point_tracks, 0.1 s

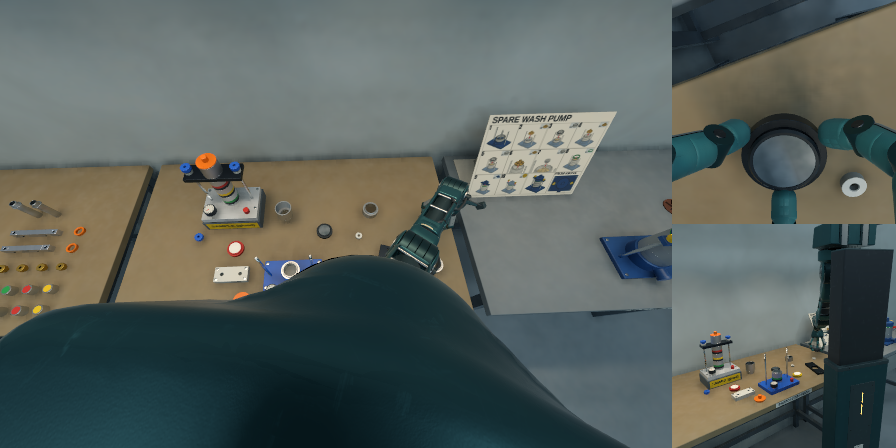R 361 -27 893, 0 45 89, -74 61 -30, 54, tips 0 -34 152, 30 17 152, -32 18 152. Base. Camera 836, 0 -45 -89
0: (450.3, 197.3, 0.786)
1: (442.9, 209.4, 0.904)
2: (430.2, 221.8, 0.882)
3: (0.000, -0.034, 0.152)
4: (0.030, 0.017, 0.152)
5: (-0.032, 0.018, 0.152)
base: (0.000, 0.000, 0.000)

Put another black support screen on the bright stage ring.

0: (453.3, 193.0, 0.764)
1: (444.0, 207.3, 0.880)
2: (433.7, 217.3, 0.863)
3: (0.000, -0.030, 0.151)
4: (0.025, 0.015, 0.151)
5: (-0.026, 0.015, 0.150)
